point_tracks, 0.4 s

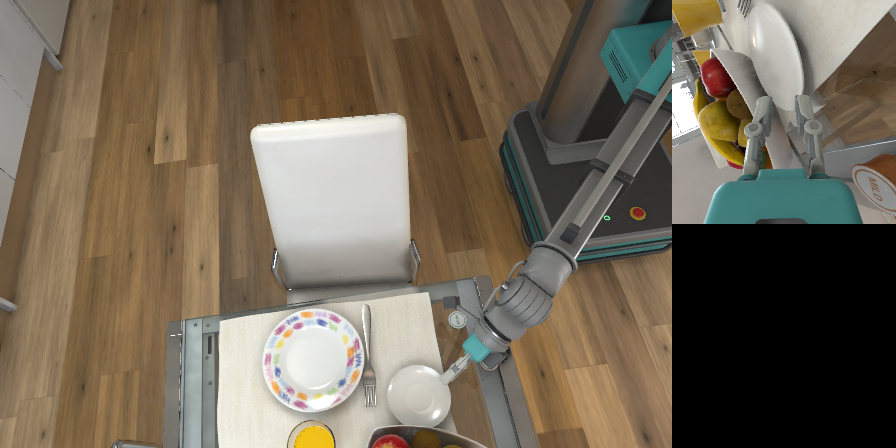R 209 279 925, -59 75 30, 52 7 85, 20. Camera 1006, -9 -47 -88
0: (493.6, 330.5, 0.888)
1: (445.0, 377.0, 0.908)
2: (452.1, 372.9, 0.942)

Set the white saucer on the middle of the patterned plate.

0: (489.7, 325.5, 0.896)
1: (442.0, 371.4, 0.919)
2: (449.6, 367.1, 0.952)
